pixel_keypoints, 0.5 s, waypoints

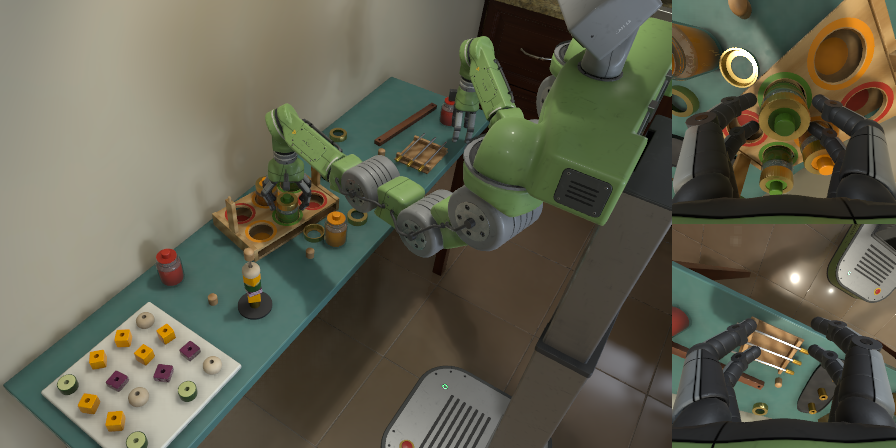R 373 -278 1708, -2 71 70, -13 69 -71, 60, tips 18 -38 147, 18 38 147, -18 38 147, -18 -38 146. L -130 -61 1535, -3 71 71, -100 2 -6, 61, tips 19 39 146, 18 -38 147, -18 -38 146, -18 38 146. Base. Camera 1131, 3 -71 -70

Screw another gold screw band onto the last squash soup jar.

R630308500622348502623373498t500499500i500501500m500500500r500500500 L459379479447437476474431484t501500500i500500500m500500500r500500500 B500500500
